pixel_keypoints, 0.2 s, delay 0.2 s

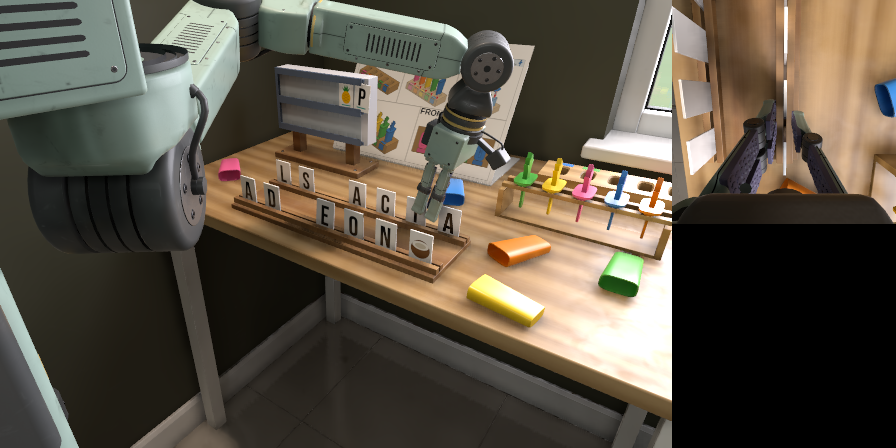R 159 -33 808, -19 78 60, 60 -39 70, 17. Camera 426, -2 -88 -48

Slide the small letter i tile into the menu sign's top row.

R616383505588481505598469505
